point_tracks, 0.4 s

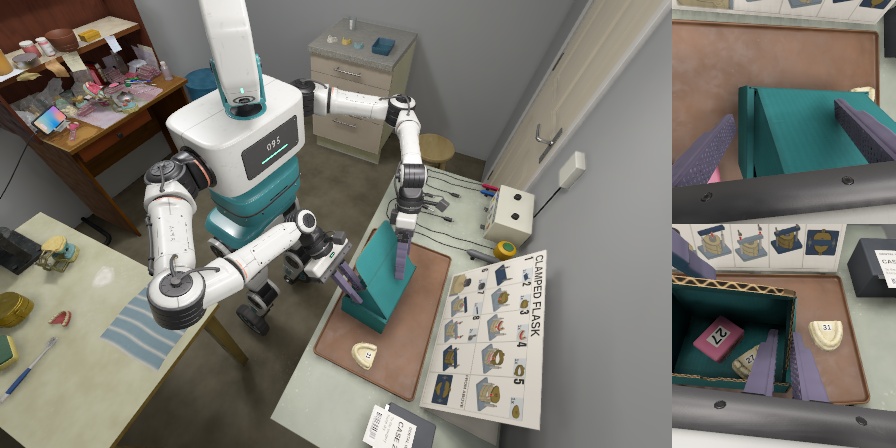R 63 191 802, 57 74 34, -56 66 -49, 16. L 194 111 868, 0 90 44, -33 41 -85, 122. Base. Camera 881, 3 -61 -79
0: (332.7, 262.9, 0.761)
1: (361.9, 288.9, 0.811)
2: (355.0, 299.3, 0.793)
10: (406.0, 224.1, 0.816)
11: (398.1, 274.9, 0.808)
12: (404.8, 249.3, 0.929)
base: (0.000, 0.000, 0.000)

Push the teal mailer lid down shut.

0: (325.7, 254.6, 0.746)
1: (356.1, 281.4, 0.796)
2: (348.9, 291.9, 0.779)
10: (403.4, 224.9, 0.823)
11: (395.4, 275.2, 0.816)
12: (402.5, 249.7, 0.936)
